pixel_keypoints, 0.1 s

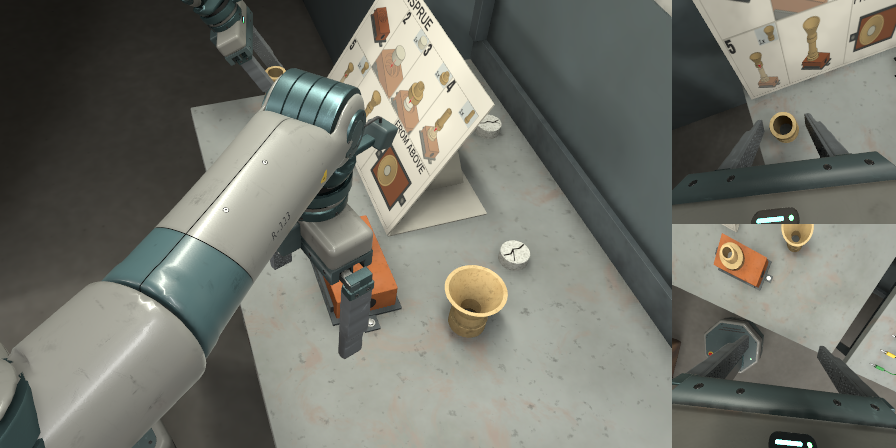R -24 82 763, -2 65 76, 56 64 -52, 128. L -113 -274 1355, 48 54 69, 7 76 -65, 76. Camera 942, 2 -65 -76

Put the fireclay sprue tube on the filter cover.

R477506500443544500516683500 L406223500441303510441276491
